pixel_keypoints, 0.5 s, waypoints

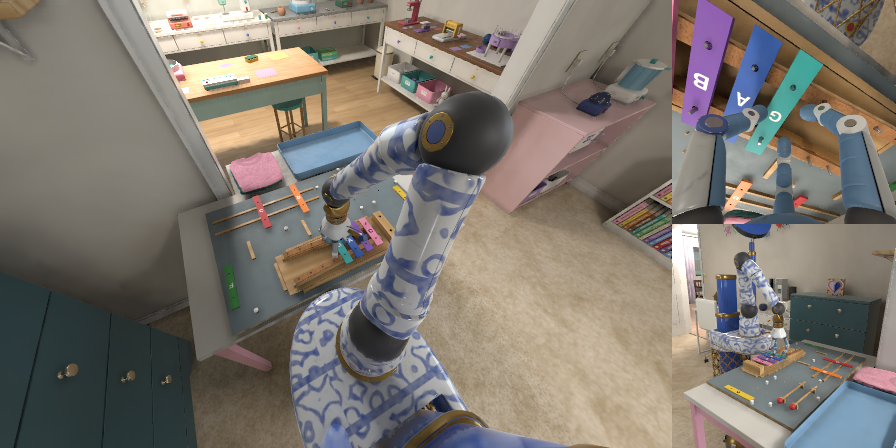R -1 68 764, -1 59 81, -89 36 -27, 43, tips 0 -30 147, 26 15 147, -26 15 147. Base. Camera 720, 0 -60 -80

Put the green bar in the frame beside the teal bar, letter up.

R476496440489523450468537445t500500500i500500500m499501500
